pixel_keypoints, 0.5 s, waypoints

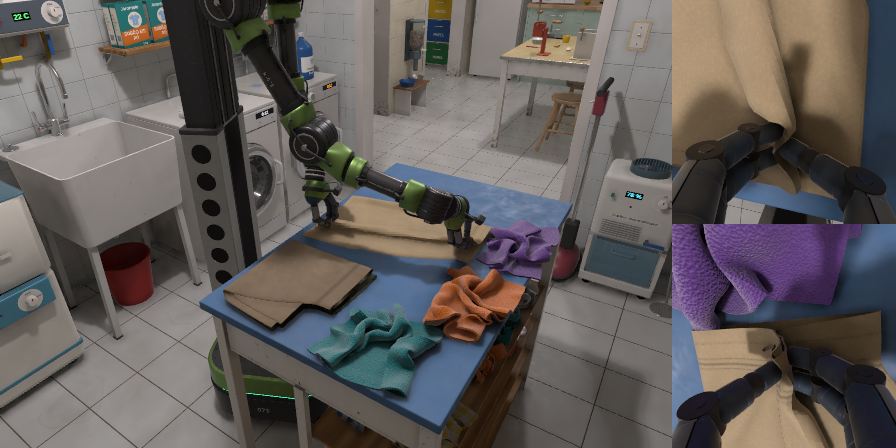R 365 44 1377, 39 64 66, -53 74 -41, 2, tips 0 -9 142, 12 9 144, -12 10 144. L -23 -6 1493, 30 81 51, -54 58 -61, 0, tips 0 5 141, 12 -9 145, -12 -8 145. Base. Camera 1638, -3 -86 -51

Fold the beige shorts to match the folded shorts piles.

R618478497630514500622531491t500486504i500512503m500512503 L477446496486503490494491501t500517505i500489502m500488502 B500500500
